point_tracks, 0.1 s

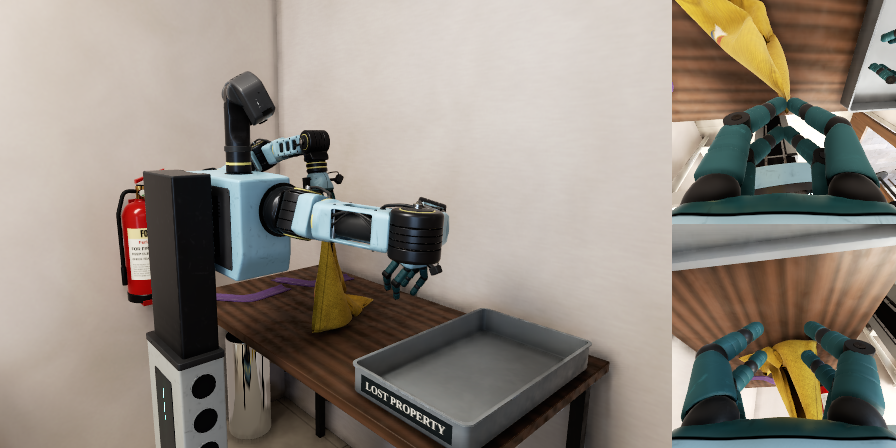R 167 165 1179, -23 86 46, -82 8 -57, 41, tips 18 -29 131, 19 28 131, -19 28 131, -19 -28 131. L -42 -11 1302, 8 99 7, 64 0 -77, 0, tips 18 11 131, 19 -5 132, -19 -5 131, -19 5 131. Base. Camera 562, 0 -98 -18
0: (414.5, 248.4, 1.124)
1: (408.7, 285.3, 1.196)
2: (391.2, 289.2, 1.161)
3: (0.018, -0.029, 0.131)
4: (0.019, 0.028, 0.131)
5: (-0.019, 0.028, 0.131)
6: (-0.019, -0.028, 0.131)
10: (316.7, 176.7, 1.293)
11: (322.5, 219.0, 1.294)
12: (318.3, 219.0, 1.310)
13: (0.018, 0.011, 0.131)
14: (0.019, -0.005, 0.132)
15: (-0.019, -0.005, 0.131)
16: (-0.019, 0.005, 0.131)
base: (0.000, 0.000, 0.000)

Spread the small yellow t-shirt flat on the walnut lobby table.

0: (411.6, 248.3, 1.125)
1: (409.5, 285.9, 1.198)
2: (386.7, 289.5, 1.160)
3: (0.018, -0.036, 0.131)
4: (0.019, 0.035, 0.131)
5: (-0.019, 0.035, 0.131)
6: (-0.019, -0.035, 0.131)
10: (314.4, 180.7, 1.302)
11: (320.5, 222.7, 1.303)
12: (316.2, 222.7, 1.318)
13: (0.018, -0.007, 0.123)
14: (0.019, 0.022, 0.116)
15: (-0.019, 0.018, 0.117)
16: (-0.019, -0.018, 0.117)
